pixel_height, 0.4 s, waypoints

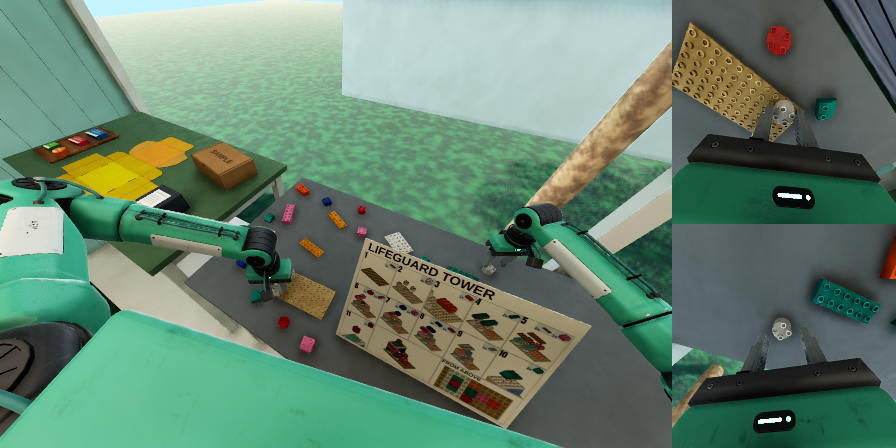R 507 618 387, 1 100 0, -100 1 -1, 48. L -177 628 306, 0 100 0, -100 0 -6, 30. Base. Head 15 48. Camera 671, 0 74 67, 100 0 0

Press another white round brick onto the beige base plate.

R493262052 L276287033500501500470 B500500500 E499500
